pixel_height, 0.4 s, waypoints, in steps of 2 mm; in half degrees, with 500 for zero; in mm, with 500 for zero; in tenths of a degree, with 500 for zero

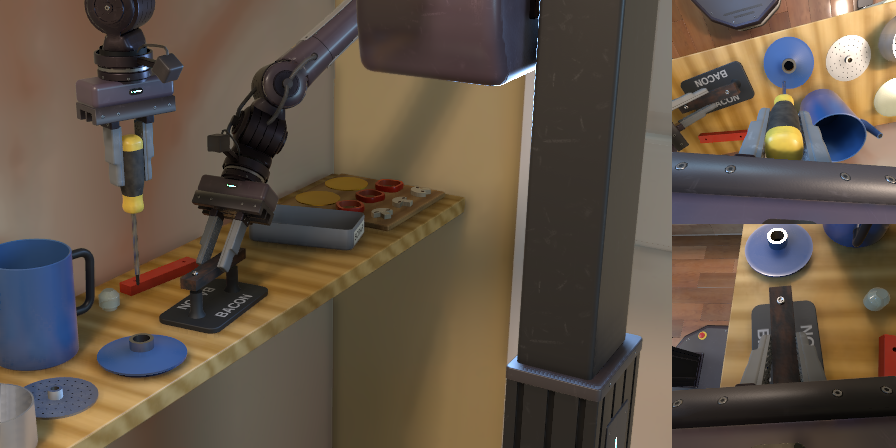R -169 577 1470, -28 74 -61, -91 0 42, 24. L -252 402 1318, 0 100 0, -76 0 -66, 28. Base. Camera 1500, 0 33 94, 100 -1 0

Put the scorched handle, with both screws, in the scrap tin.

R248222472500547500476 L130171549500500500472 B500500500
